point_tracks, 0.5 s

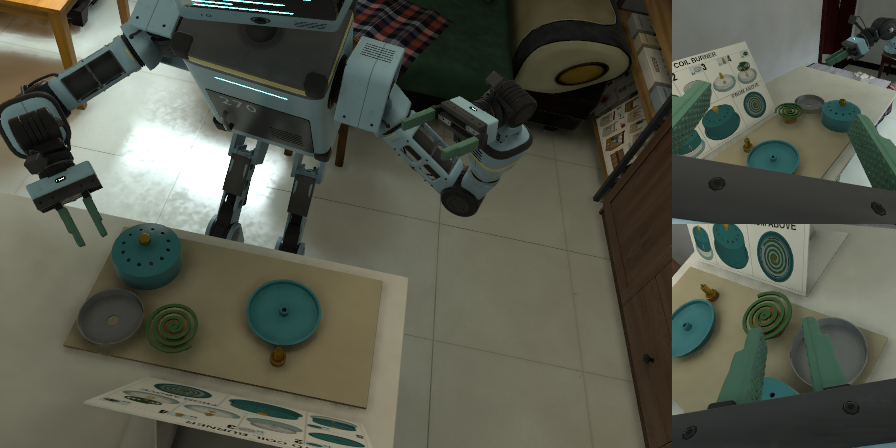R -440 20 1010, 45 89 3, -85 44 -30, 30. L 167 -158 1035, -86 37 -35, -51 -55 66, 110. Base. Camera 1067, 14 -61 -78
0: (58.5, 174.3, 1.007)
1: (103.1, 227.9, 1.017)
2: (76.0, 240.2, 1.002)
10: (476.4, 116.9, 1.077)
11: (405.1, 121.7, 1.078)
12: (448.6, 153.6, 0.992)
base: (0.000, 0.000, 0.000)

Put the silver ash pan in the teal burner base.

0: (51.2, 234.0, 1.025)
1: (88.0, 290.9, 1.045)
2: (59.8, 300.7, 1.027)
10: (476.5, 117.0, 1.077)
11: (405.2, 121.7, 1.078)
12: (448.6, 153.7, 0.992)
